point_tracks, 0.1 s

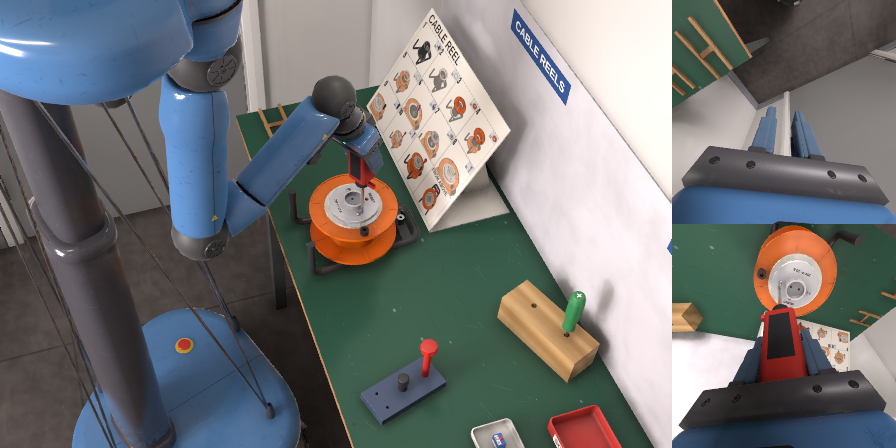R 56 -126 1697, 26 39 88, -74 -50 44, 46. L -331 -438 2049, 5 52 85, -94 -27 22, 24. Base. Camera 1496, 0 -64 -77
0: (348.5, 126.6, 1.592)
1: (377.2, 165.4, 1.683)
2: (351.1, 149.1, 1.712)
10: (181.3, -5.2, 1.947)
11: (183.2, 31.3, 2.054)
12: (200.3, 35.5, 2.044)
base: (0.000, 0.000, 0.000)

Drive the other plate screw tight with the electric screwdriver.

0: (348.9, 127.9, 1.594)
1: (374.4, 165.7, 1.688)
2: (352.2, 151.4, 1.713)
10: (181.5, -5.1, 1.947)
11: (183.3, 31.4, 2.054)
12: (200.4, 35.6, 2.044)
